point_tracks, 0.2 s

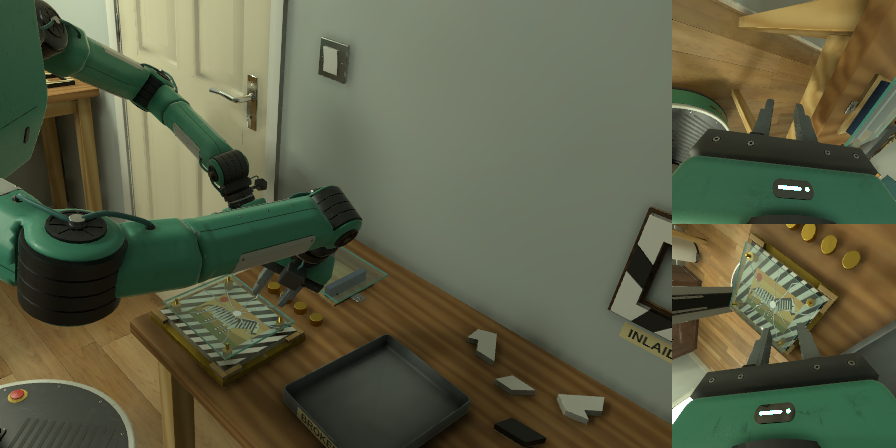R -109 116 993, -49 61 62, 86 45 24, 38. L -177 65 1379, 32 93 18, 74 -13 -66, 30. Base. Camera 1529, 10 -86 -49
0: (302.8, 250.8, 0.919)
1: (254.9, 284.7, 0.986)
2: (285.2, 299.1, 1.000)
10: (241.5, 203.1, 1.357)
11: (266.6, 249.9, 1.362)
12: (252.7, 251.9, 1.395)
base: (0.000, 0.000, 0.000)

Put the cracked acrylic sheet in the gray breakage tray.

0: (279.0, 259.1, 0.869)
1: (232.8, 277.2, 0.954)
2: (257.6, 302.5, 0.956)
